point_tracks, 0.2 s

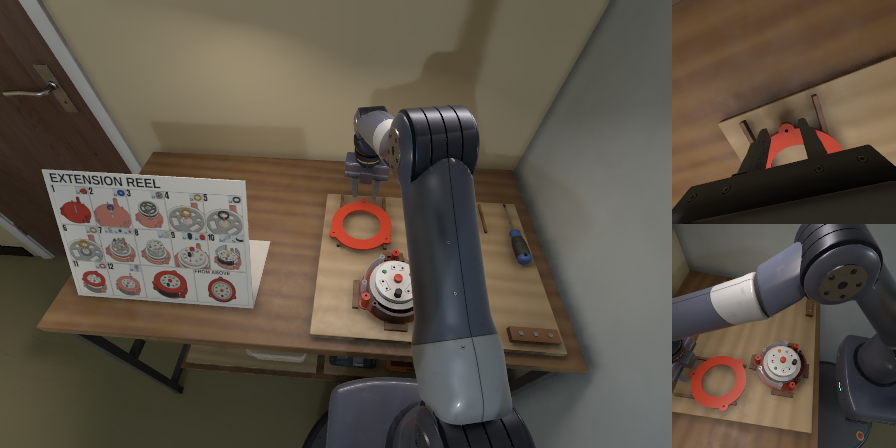R 80 -86 896, 0 62 78, 99 11 -9, 42. Base. Camera 1511, 0 -62 -78
0: (367.2, 158.2, 0.802)
1: (352.8, 190.8, 0.899)
2: (375.2, 193.2, 0.893)
base: (0.000, 0.000, 0.000)

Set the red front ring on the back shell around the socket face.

0: (366.8, 162.7, 0.813)
1: (352.6, 194.4, 0.910)
2: (374.7, 196.8, 0.905)
